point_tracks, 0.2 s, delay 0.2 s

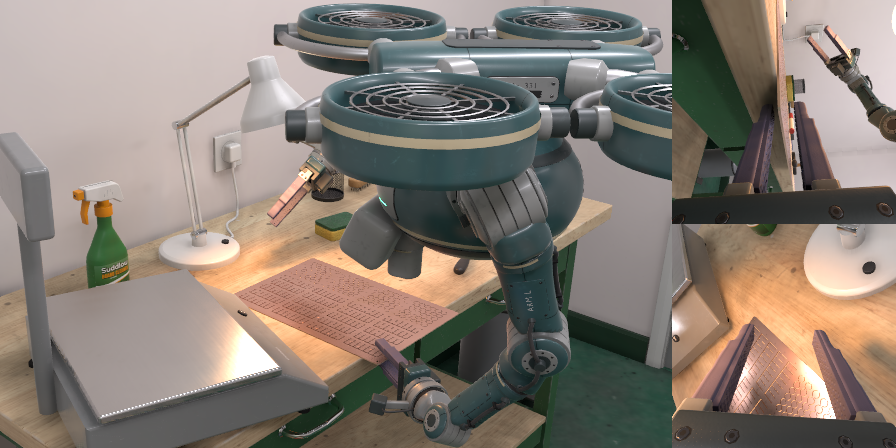R -122 -15 1842, -64 75 -16, 1 23 97, 60. L 79 221 1567, -39 -36 85, 2 -93 -38, 20. Camera 1648, 3 -93 -38
0: (313.0, 171.5, 1.862)
1: (272.8, 210.6, 1.803)
2: (275.9, 219.9, 1.881)
10: (413.2, 387.3, 1.465)
11: (381.3, 341.4, 1.559)
12: (380.4, 361.7, 1.574)

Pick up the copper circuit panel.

0: (312.8, 171.4, 1.862)
1: (272.7, 210.6, 1.803)
2: (275.8, 219.9, 1.881)
10: (413.2, 387.3, 1.465)
11: (381.1, 346.5, 1.563)
12: (380.6, 356.7, 1.570)
